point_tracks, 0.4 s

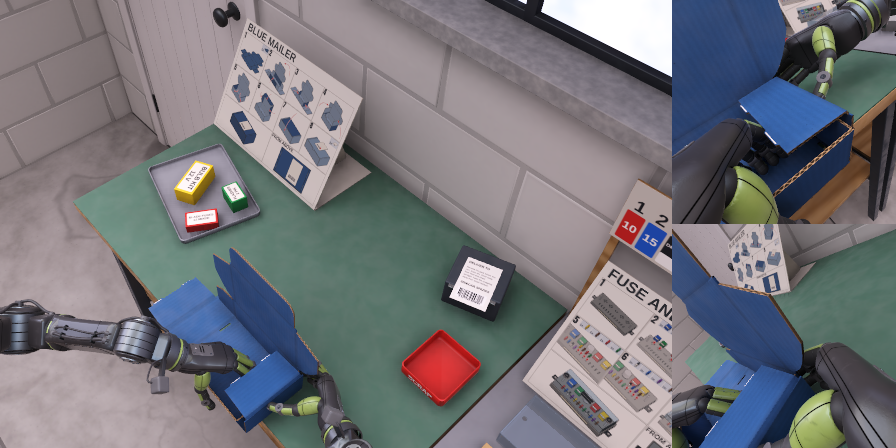R -94 302 1174, -87 -4 49, 39 -65 65, 84, tips 14 3 125, 21 102 125, 4 101 125, -12 98 122, -28 98 106. L -200 327 1213, 24 80 55, -91 38 -16, 66, tips 14 -4 124, 21 -86 126, 4 -85 125, -11 -79 120, -27 -83 110. Base. Camera 2012, 0 -64 -77
0: (341.1, 396.8, 1.115)
1: (271.7, 409.1, 1.141)
2: (296.5, 363.4, 1.208)
3: (0.014, 0.003, 0.125)
4: (0.021, 0.102, 0.125)
5: (0.004, 0.101, 0.125)
6: (-0.012, 0.098, 0.122)
7: (-0.028, 0.098, 0.106)
10: (208.9, 350.5, 1.147)
11: (209.7, 403.2, 1.206)
12: (251.7, 383.9, 1.220)
13: (0.014, -0.004, 0.124)
14: (0.021, -0.086, 0.126)
15: (0.004, -0.085, 0.125)
16: (-0.011, -0.079, 0.120)
17: (-0.027, -0.083, 0.110)
base: (0.000, 0.000, 0.000)

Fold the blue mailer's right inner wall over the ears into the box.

0: (338.4, 402.4, 1.111)
1: (271.1, 406.4, 1.144)
2: (293.1, 370.6, 1.198)
3: (0.015, 0.008, 0.125)
4: (0.021, 0.095, 0.126)
5: (0.004, 0.097, 0.125)
6: (-0.012, 0.096, 0.121)
7: (-0.028, 0.095, 0.107)
10: (210.8, 352.3, 1.154)
11: (210.3, 405.1, 1.211)
12: (251.4, 386.5, 1.227)
13: (0.015, -0.006, 0.124)
14: (0.021, -0.085, 0.126)
15: (0.004, -0.084, 0.125)
16: (-0.013, -0.080, 0.121)
17: (-0.027, -0.082, 0.110)
